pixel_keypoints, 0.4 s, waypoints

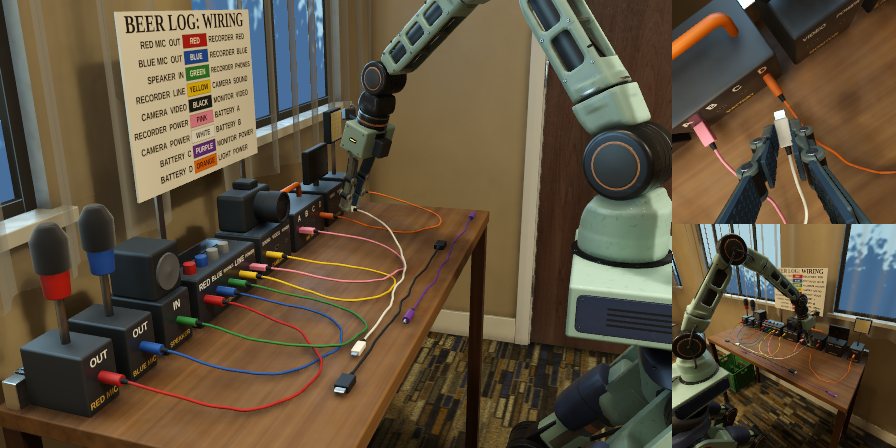R 31 -52 1448, -22 84 50, 66 -25 71, 16. Base. Camera 480, -3 -95 -30

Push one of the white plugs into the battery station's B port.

R509408485490487481495483475
